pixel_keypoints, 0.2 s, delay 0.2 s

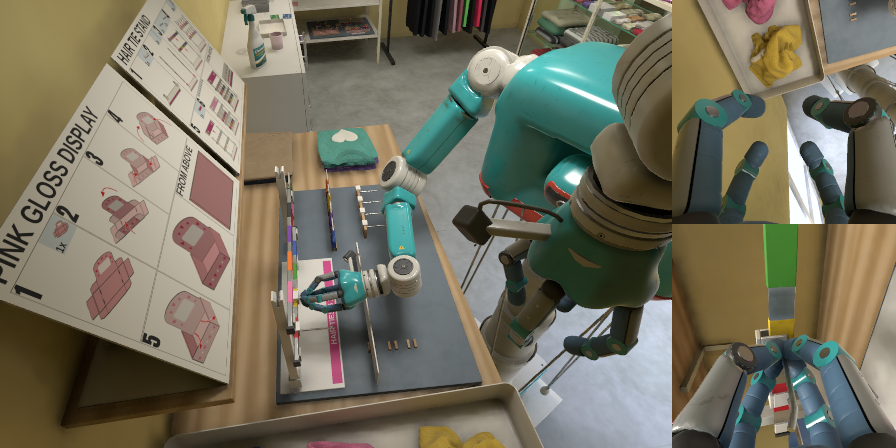R -62 159 822, -97 23 8, 23 97 2, 0, tips 0 -6 124, 6 0 122, 0 7 124, -8 0 124. L 188 83 341, 3 69 72, -57 -59 58, 42, tips 0 28 123, 28 0 123, 0 -28 123, -28 0 123. Base. Camera 861, -3 -69 -72

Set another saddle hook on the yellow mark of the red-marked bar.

R524593506t499505497i496500498m498491495r506500497 L773500500680605496738674504i501500500m500499500r499500500 B500500500
